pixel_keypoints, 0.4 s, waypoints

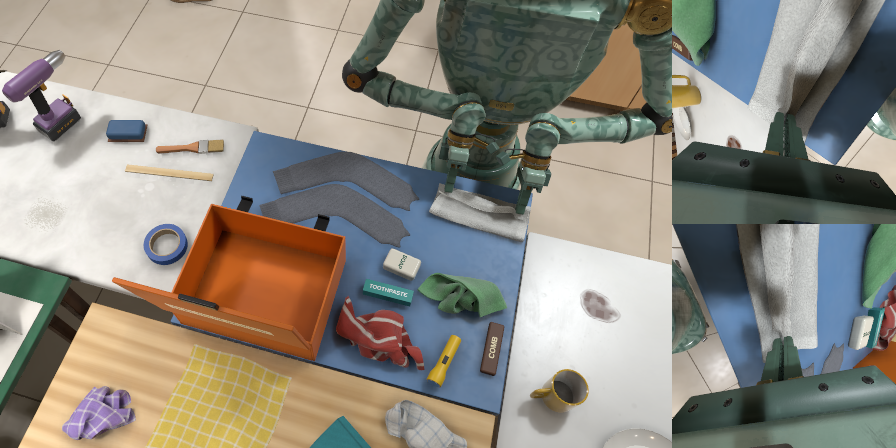R 300 -99 1566, -13 87 47, -15 45 -88, 3. L 478 -41 1530, -13 87 47, 15 -45 88, 4. Base. Camera 1368, -2 -48 -88

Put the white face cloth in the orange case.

R621380503611440504611447499 L695412503681473500683477504 B500500500
